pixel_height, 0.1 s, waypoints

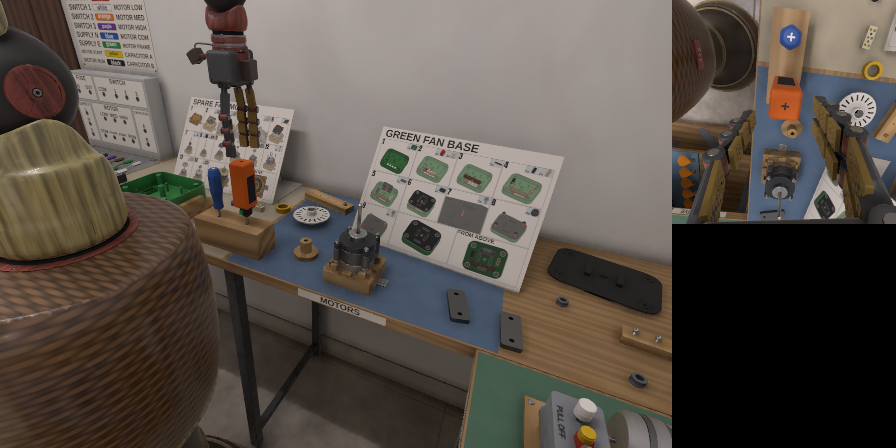R -199 216 740, 0 100 0, 28 0 96, 64. Base. Camera 484, 1 48 88, 100 -3 0

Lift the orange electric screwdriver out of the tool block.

R241156238500502500500 B501500500
